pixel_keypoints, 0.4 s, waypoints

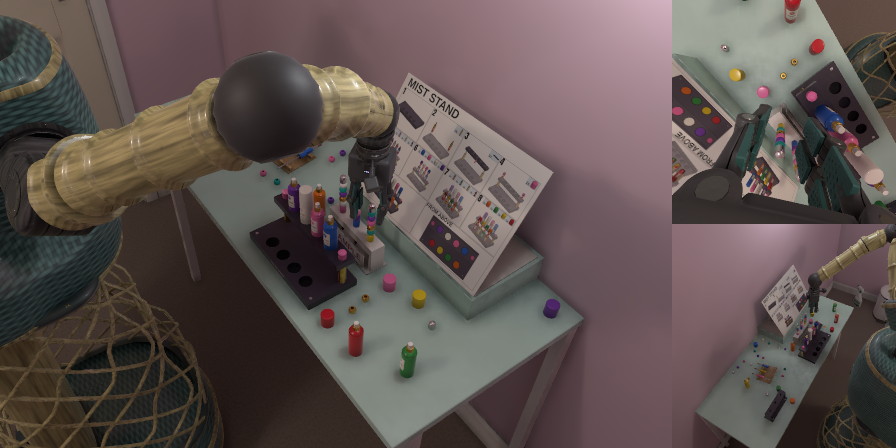R 68 -33 1299, -1 71 71, -94 -25 24, 42. Base. Camera 1901, 0 -70 -71

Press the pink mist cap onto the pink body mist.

R558470527571532532538534518 B500500500
